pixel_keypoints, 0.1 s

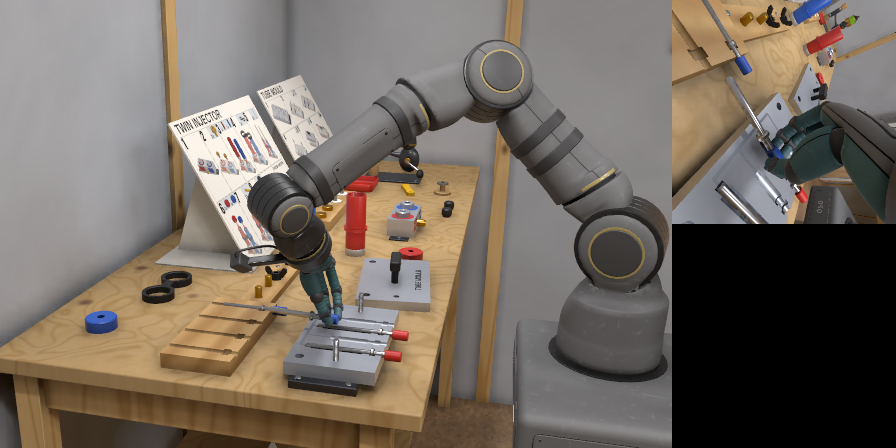R -8 128 1025, 25 94 22, 23 -28 93, 9, tips 13 28 104, 20 50 105, 5 49 105. Base. Camera 476, 2 -96 -29

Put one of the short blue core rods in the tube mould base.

R511523477531650481534642474t501516495i499493498m500492497 B500500500
